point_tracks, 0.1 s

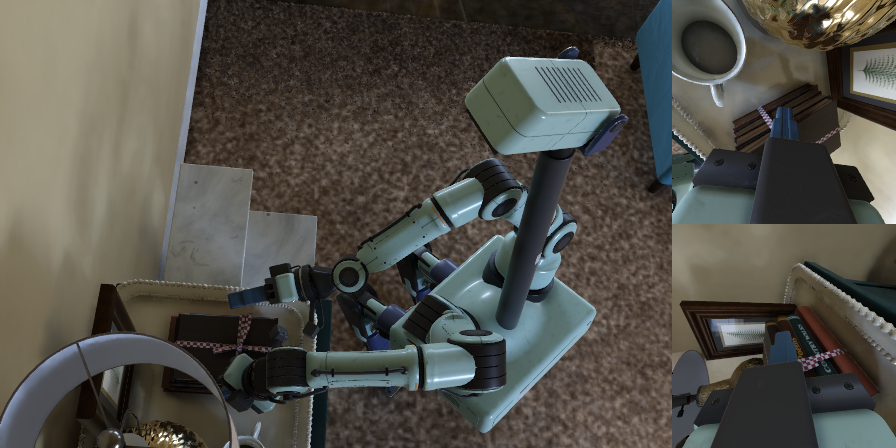R -188 143 1422, -97 23 13, 15 8 99, 0. L -193 298 1338, -53 32 78, -72 -66 -22, 0. Camera 2258, 10 -42 -90
0: (296.0, 285.1, 1.407)
1: (233.4, 299.2, 1.412)
2: (236.3, 299.0, 1.432)
10: (256.7, 380.5, 1.244)
11: (221.8, 387.7, 1.336)
12: (230.2, 394.7, 1.340)

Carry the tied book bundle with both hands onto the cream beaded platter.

0: (311.8, 259.2, 1.401)
1: (246.3, 273.4, 1.389)
2: (253.9, 273.8, 1.444)
10: (284.4, 379.1, 1.217)
11: (238.2, 379.6, 1.305)
12: (263.9, 400.8, 1.318)
